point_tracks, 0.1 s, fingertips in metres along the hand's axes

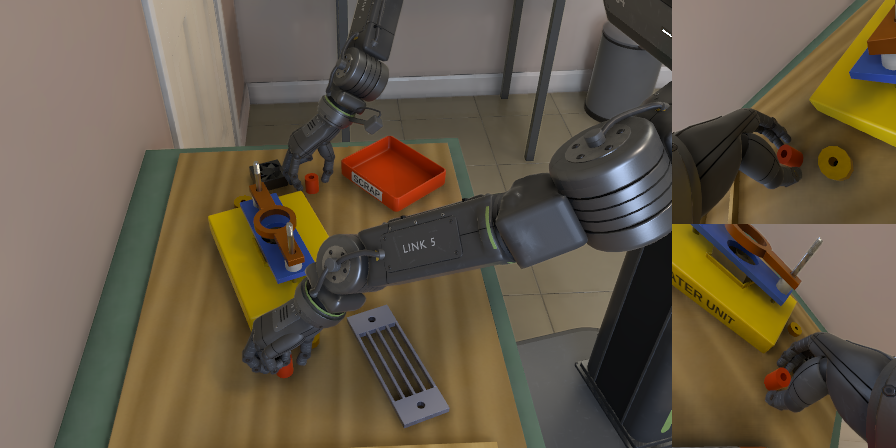R -42 -76 1179, 3 75 66, -95 24 -22, 34, tips 13 16 105, 20 63 106, 5 63 105, -8 34 52, -18 33 47. L -69 177 894, 3 75 66, 99 -10 6, 34, tips 12 -16 104, 20 -63 105, 5 -63 105, -8 -34 51, -18 -33 47. Base. Camera 757, -3 -75 -66
0: (306.3, 119.9, 1.099)
1: (325.6, 175.5, 1.185)
2: (295.6, 182.5, 1.173)
3 thumb: (0.013, 0.016, 0.105)
4 index: (0.020, 0.063, 0.106)
5 middle: (0.005, 0.063, 0.105)
6 ring: (-0.008, 0.034, 0.052)
7 little: (-0.018, 0.033, 0.047)
10: (273.4, 296.8, 0.814)
11: (302.6, 356.6, 0.896)
12: (261.2, 361.2, 0.892)
13 thumb: (0.012, -0.016, 0.104)
14 index: (0.020, -0.063, 0.105)
15 middle: (0.005, -0.063, 0.105)
16 ring: (-0.008, -0.034, 0.051)
17 little: (-0.018, -0.033, 0.047)
base: (0.000, 0.000, 0.000)

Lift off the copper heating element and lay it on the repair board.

0: (306.1, 115.1, 1.093)
1: (325.6, 171.3, 1.178)
2: (295.2, 178.4, 1.167)
6 ring: (-0.008, 0.034, 0.054)
7 little: (-0.017, 0.033, 0.048)
10: (272.4, 292.0, 0.808)
11: (301.9, 352.6, 0.889)
12: (260.0, 357.3, 0.886)
14 index: (0.020, -0.062, 0.105)
16 ring: (-0.008, -0.033, 0.055)
17 little: (-0.018, -0.033, 0.049)
